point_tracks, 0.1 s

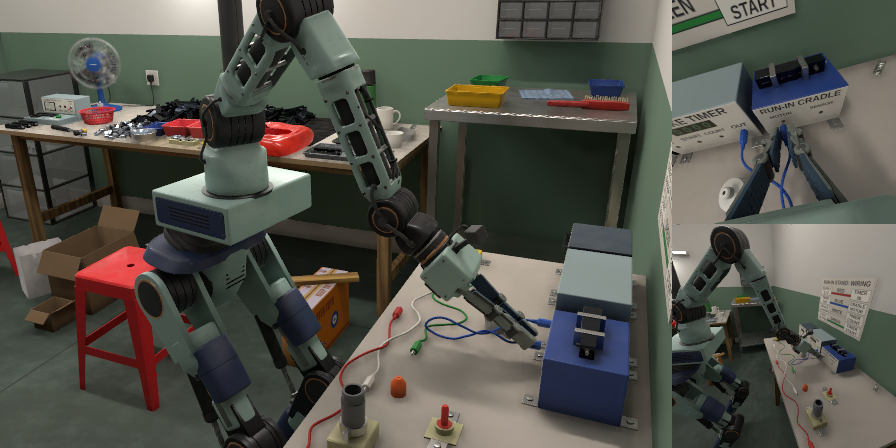R 296 172 983, 73 68 -6, -39 34 -85, 12. Camera 1359, -2 -93 -36
0: (465.5, 279.3, 0.990)
1: (522.8, 326.6, 0.997)
2: (520.1, 336.6, 0.970)

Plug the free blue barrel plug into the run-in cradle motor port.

0: (468.7, 280.2, 0.987)
1: (526.1, 329.1, 0.988)
2: (524.4, 335.4, 0.971)
